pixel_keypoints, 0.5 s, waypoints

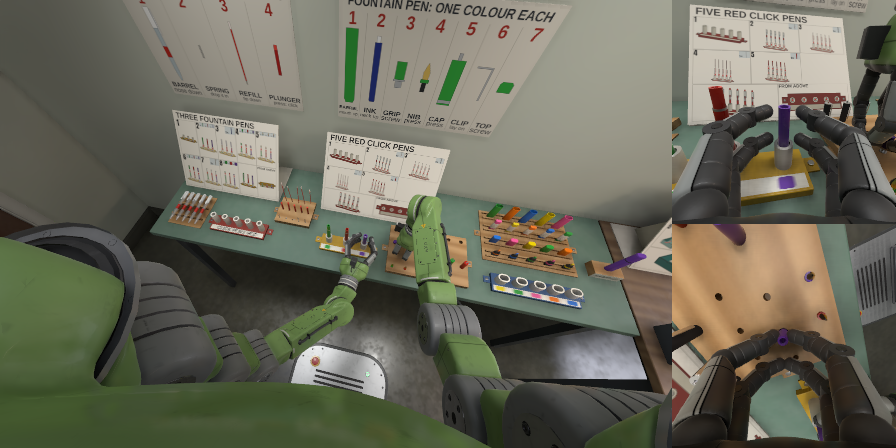R 237 94 894, 0 52 85, -57 70 -43, 6, tips 19 -11 146, 18 10 146, -18 6 144, -18 -6 144. L 99 58 882, 37 -79 50, 93 31 -19, 24, tips 19 20 147, 18 -20 146, -18 -20 146, -18 20 146. Base. Camera 839, 0 -52 -86

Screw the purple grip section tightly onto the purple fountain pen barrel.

R567510471559532473560538476t500507496i500488495m500493497r500507497 L516568500534527499520519501t500500500i500500500m500500500r500500500 B500500500
